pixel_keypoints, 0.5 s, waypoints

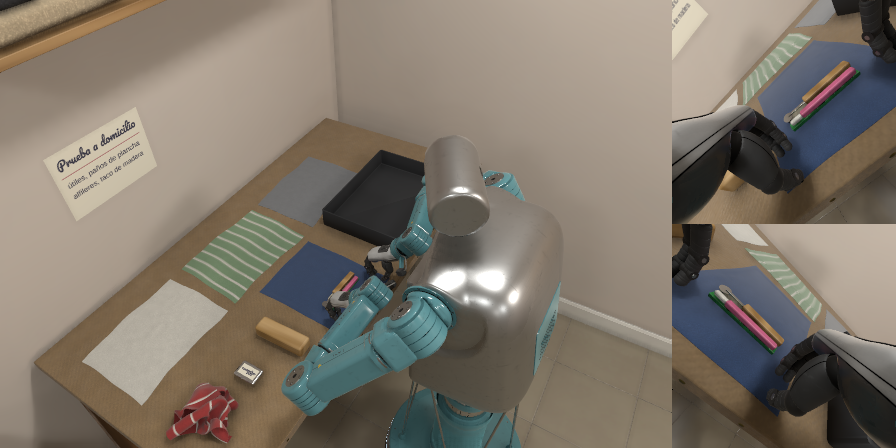R 133 158 1548, 4 73 69, -84 -35 42, 22, tips 16 30 123, 21 67 125, 4 67 125. L 27 270 1435, 4 73 68, 83 35 -43, 30, tips 15 -24 124, 21 -69 125, 5 -69 125. Base. Camera 2006, -6 -73 -68

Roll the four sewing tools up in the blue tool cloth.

R541540509548585508534575510t499494501i500502501m500502500 L507605509517651508499638510t500500500i500500500m500500500 B500500500
